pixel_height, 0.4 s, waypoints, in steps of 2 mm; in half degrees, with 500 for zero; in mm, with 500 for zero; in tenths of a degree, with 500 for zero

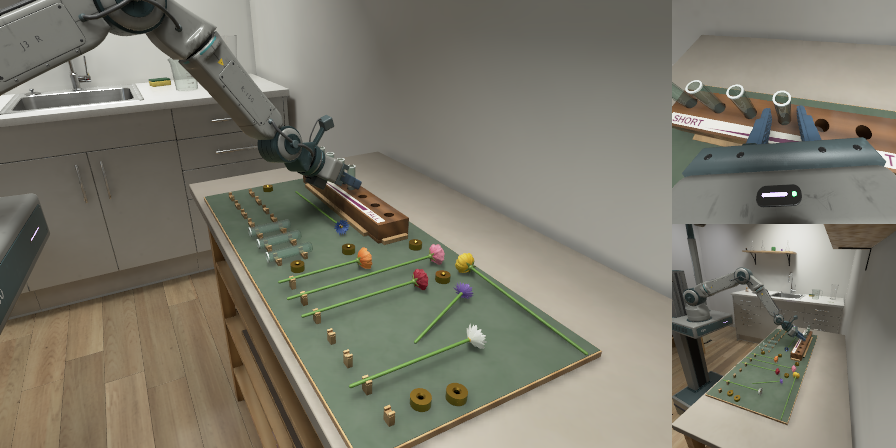R 22 379 997, 62 57 54, 65 -1 -76, 36. Base. Camera 1273, -1 44 90, 100 2 0

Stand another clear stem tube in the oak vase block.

R346178451500499500500
